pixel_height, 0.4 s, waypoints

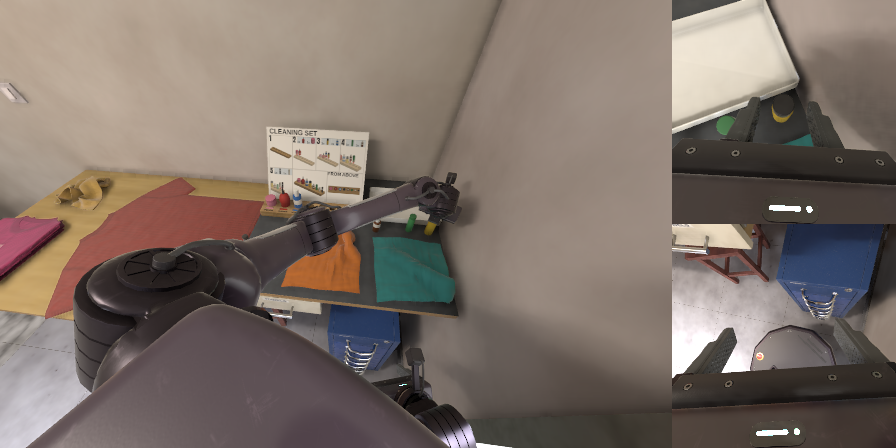R 97 623 85, -28 83 48, 96 23 17, 110. L 347 556 539, 34 78 52, 84 0 -54, 52. Base. Head 38 48. Camera 669, 0 75 67, 100 0 0

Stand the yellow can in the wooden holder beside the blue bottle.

R377374046 L432221062500500500500 B500500500
